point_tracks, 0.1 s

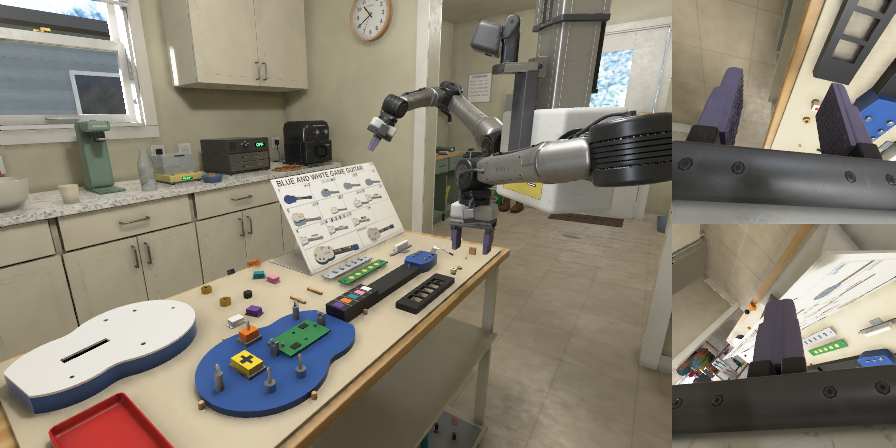R 136 -293 1410, -50 85 19, 86 46 20, 0. L 327 52 887, 2 97 23, -80 -12 58, 61. Base. Camera 436, -3 -96 -27
0: (386.9, 118.2, 1.386)
1: (368.3, 145.1, 1.408)
2: (372.8, 147.7, 1.412)
10: (473.9, 195.4, 0.859)
11: (454.1, 242.2, 0.910)
12: (488.3, 247.3, 0.863)
base: (0.000, 0.000, 0.000)

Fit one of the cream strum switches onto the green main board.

0: (386.9, 118.2, 1.386)
1: (368.3, 145.1, 1.408)
2: (372.7, 147.7, 1.412)
10: (471.7, 196.6, 0.870)
11: (452.3, 242.6, 0.922)
12: (485.9, 247.9, 0.874)
